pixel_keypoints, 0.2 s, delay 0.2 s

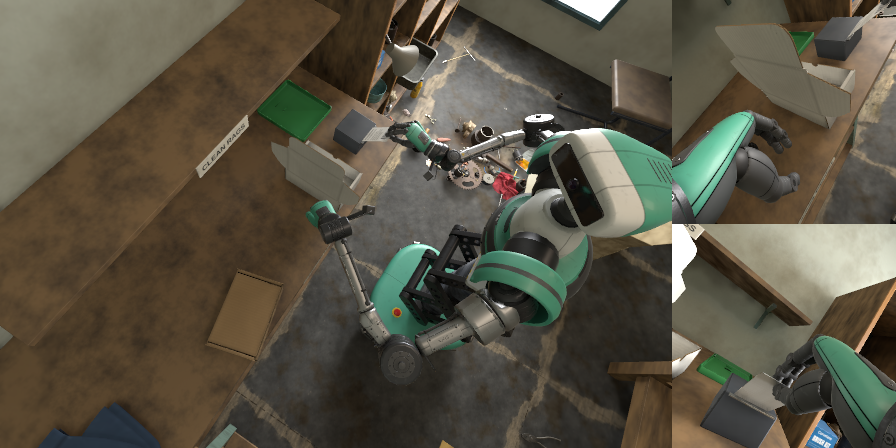R 189 -310 1252, -74 -22 63, -38 -64 -67, 0, tips 16 39 124, 23 51 125, 7 52 125, -10 42 58, -22 41 52. L -21 -4 1078, 7 37 92, 45 82 -36, 34, tips 15 -22 124, 23 -71 125, 6 -71 126, -10 -40 66, -21 -39 60. Base. Camera 1965, 13 -37 -92

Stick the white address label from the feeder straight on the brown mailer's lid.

R588385434558392449554381445t501505499i500497500m500498499r500500500l500500500 L488471500497510498487484501t500500500i500500500m500500500r500500500l501500499 B500500500
